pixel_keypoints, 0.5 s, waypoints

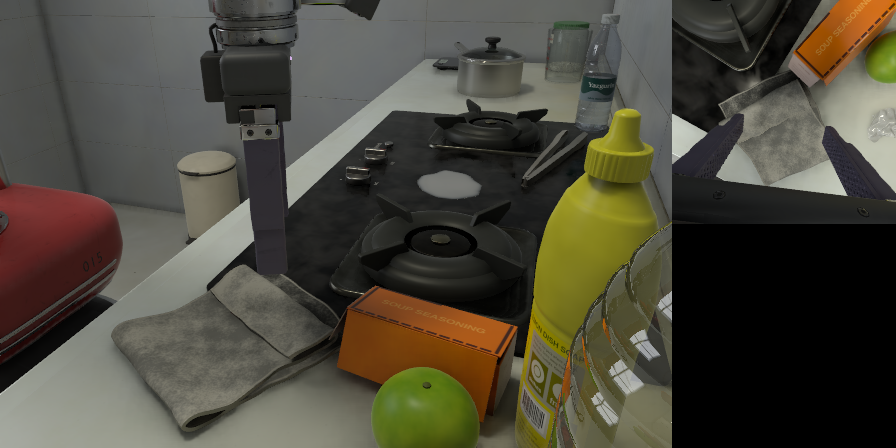R -57 5 502, 2 90 44, 7 44 -90, 99. Camera 342, -2 -90 -44

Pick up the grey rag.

R369432545362576501412638587
